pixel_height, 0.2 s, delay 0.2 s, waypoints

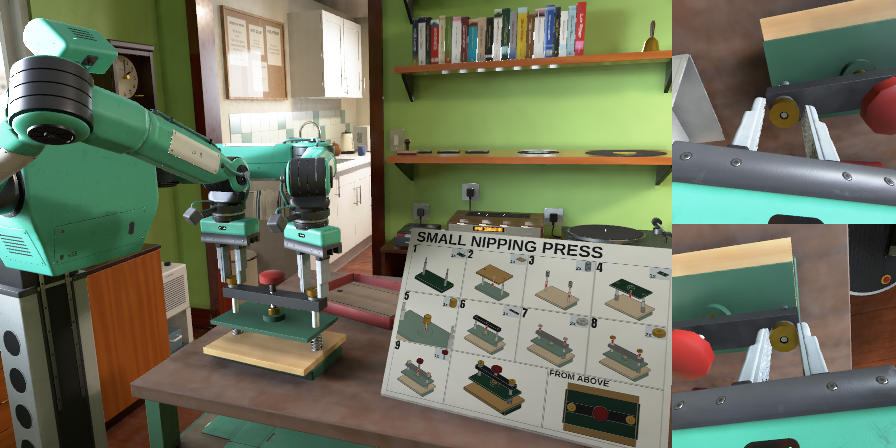R -219 325 1054, 0 100 1, -91 0 41, 27. L -50 325 965, 1 100 1, -68 0 73, 38. Base. Camera 483, -1 21 98, 100 3 0

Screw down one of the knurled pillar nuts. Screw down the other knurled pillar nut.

R233275158500561500495 L313287158500500500500 B500500500
